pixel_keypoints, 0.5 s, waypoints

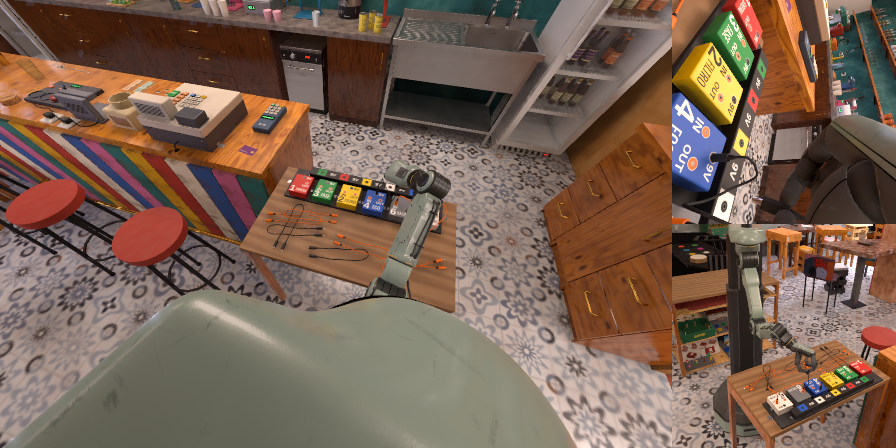R 250 -166 879, 36 -2 93, -77 -57 28, 0, tips 22 43 128, 25 68 130, 8 54 76, -13 51 68. Base. Head 38 57. Camera 817, 0 -55 -83

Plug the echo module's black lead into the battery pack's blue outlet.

R573436589585429552579423556t501506497i501495497m500499500r500499500 B500500500 E499500
